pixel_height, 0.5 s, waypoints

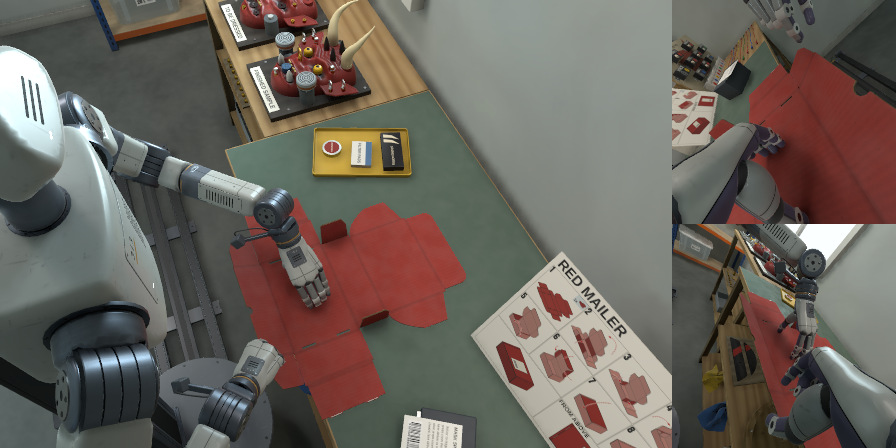R -155 1103 353, 5 98 19, 31 -19 93, 26, tips 15 19 125, 15 75 125, 6 44 74, -10 40 66, -21 39 59. L -76 1165 564, 12 99 5, -44 1 90, 88, tips 13 5 124, 20 -99 125, 4 -97 125, -12 -99 121, -28 -99 105. Camera 1181, 0 84 54, 100 0 0

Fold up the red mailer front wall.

R251359068539478492474t501516497i502484497m500500499r500500499l500500499 L302286007500500501498t502498500i501501500m500500500r500500500l500500500
